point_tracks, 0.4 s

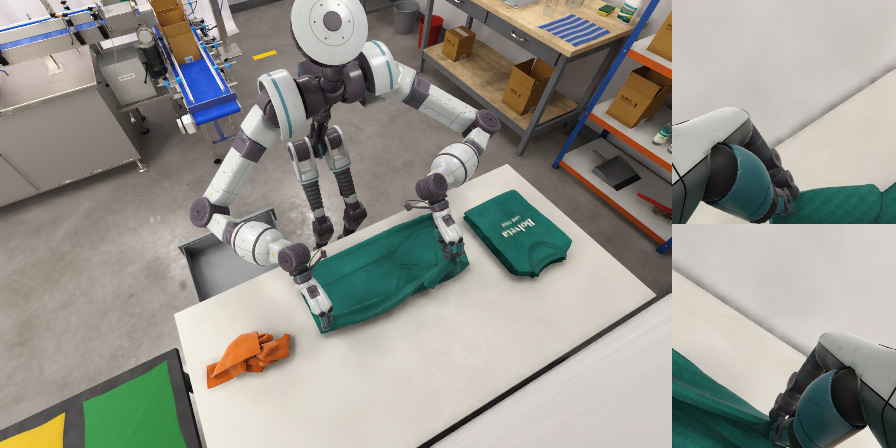R -32 332 1252, 18 78 60, 40 50 -77, 0, tips 21 45 154, 30 61 155, 7 63 154. L 399 110 1296, 19 77 60, -41 -50 77, 0, tips 20 -50 154, 31 -59 154, 5 -64 155. Base. Camera 2094, -5 -59 -81
0: (318.6, 296.8, 1.180)
1: (324.6, 317.8, 1.260)
2: (326.9, 321.9, 1.245)
3: (0.021, 0.045, 0.154)
4: (0.030, 0.061, 0.155)
5: (0.007, 0.063, 0.154)
10: (447.2, 228.1, 1.223)
11: (445.7, 252.5, 1.303)
12: (449.3, 255.6, 1.288)
13: (0.020, -0.050, 0.154)
14: (0.031, -0.059, 0.154)
15: (0.005, -0.064, 0.155)
base: (0.000, 0.000, 0.000)

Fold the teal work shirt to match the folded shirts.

0: (318.6, 296.9, 1.180)
1: (324.6, 317.8, 1.260)
2: (326.9, 321.9, 1.245)
3: (0.026, 0.084, 0.136)
4: (0.028, 0.037, 0.143)
5: (0.007, 0.053, 0.149)
10: (447.1, 228.1, 1.223)
11: (445.5, 252.4, 1.304)
12: (449.2, 255.5, 1.288)
13: (0.026, -0.091, 0.136)
14: (0.028, -0.036, 0.143)
15: (0.007, -0.051, 0.148)
